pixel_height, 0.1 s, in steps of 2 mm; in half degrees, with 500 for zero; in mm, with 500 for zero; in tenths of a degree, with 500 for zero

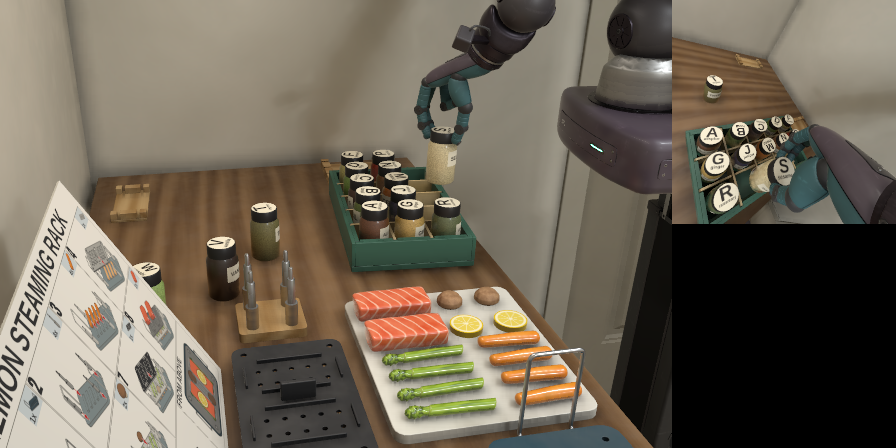R 169 356 1096, 0 100 0, -71 0 71, 34, tips 14 21 124, 23 69 125, 6 70 126, -11 42 56, -22 41 51. Base. Camera 1408, 0 43 90, 100 -1 0

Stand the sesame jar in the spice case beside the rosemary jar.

R440141518501500499485t501516497i499493498m500491497r500500500l500500500
